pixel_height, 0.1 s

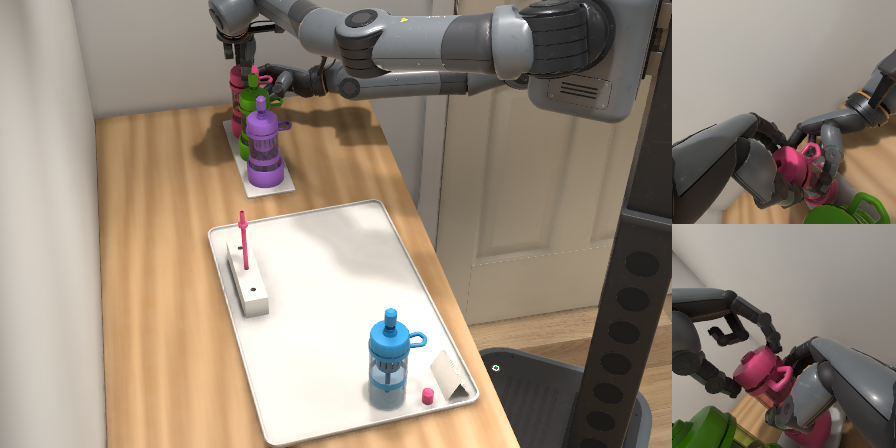R -184 1094 1731, -78 25 -58, -59 0 80, 50, tips 17 12 123, 26 78 125, 6 78 124, -14 43 57. L -185 1034 1728, -1 100 0, 9 0 -100, 53, tips 18 -10 124, 26 -79 125, 6 -80 125, -13 -41 57. Camera 1183, 0 64 77, 100 0 0

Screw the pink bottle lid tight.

R247096088500500500485t502530494i499485498m500484496r500500500 L244071149500475500502t500501500i500498500m500498500r500500500
